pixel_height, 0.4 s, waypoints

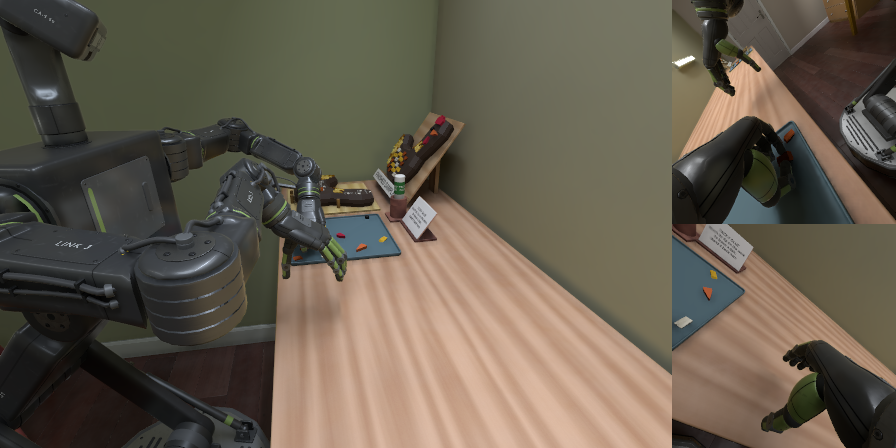R -61 374 607, -1 100 0, 100 1 7, 88, tips 15 -5 124, 21 98 125, 4 98 126, -12 99 122, -28 99 105. L -99 453 839, -1 99 -10, -6 10 99, 3, tips 18 -33 106, 19 -59 107, 7 -44 71, -10 -40 62, -21 -40 56. Base. Camera 461, -2 41 91, 100 4 0

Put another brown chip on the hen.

R311270087t500500500i500500500m500501499r500500500l500501500 L309230031506465501497t500497499i501504498m500500496r500500496l500500497 B500500500
